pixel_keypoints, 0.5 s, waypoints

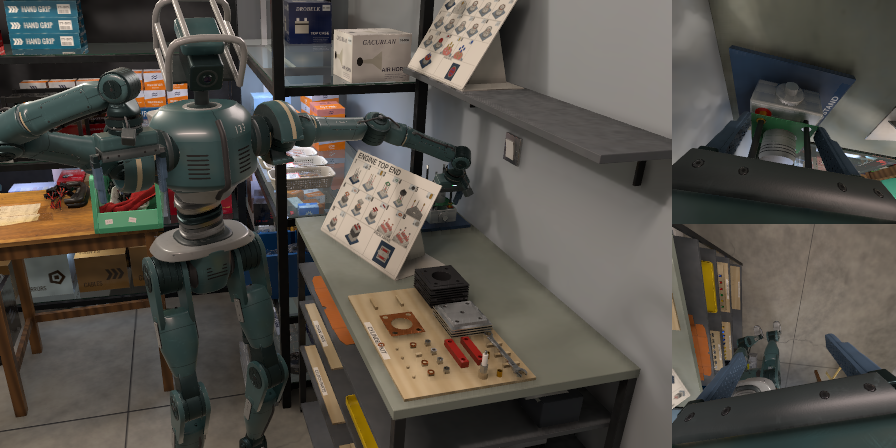R -406 -66 1214, -1 92 40, -82 22 -53, 110. L 370 -77 2098, -15 64 75, -96 8 -26, 88. Base. Camera 842, 1 -92 -40

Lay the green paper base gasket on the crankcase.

R291362500 L615432502592470502617468501 B499500500
